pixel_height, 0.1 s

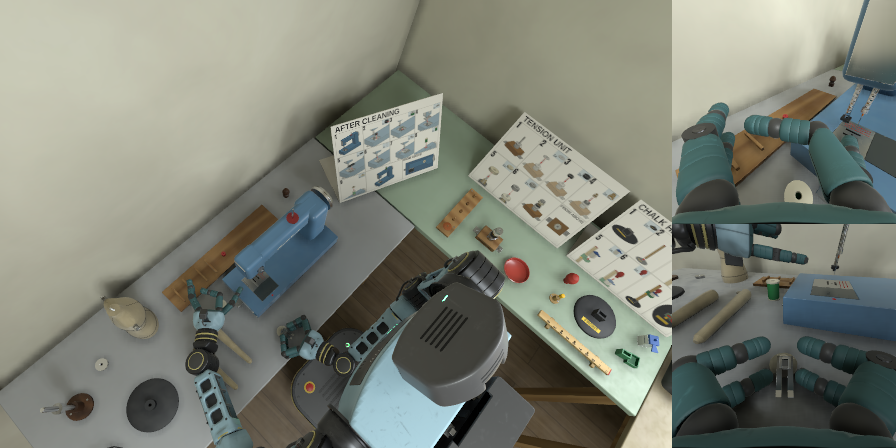R -18 1263 165, -85 26 45, 47 -1 89, 22, tips 19 -19 109, 19 19 109, -19 19 109, -19 -19 109. L -225 1183 277, -1 18 98, 100 0 1, 25, tips 19 -25 104, 19 -66 131, -19 -66 131, -19 75 127. Base. Camera 1290, 11 92 38, 99 -12 0

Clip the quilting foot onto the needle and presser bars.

R282329026500500500494t500505500i500495500m500495500r500505500 L213286106500500500499t500500500i500500500m500500499r500501500 B500500500
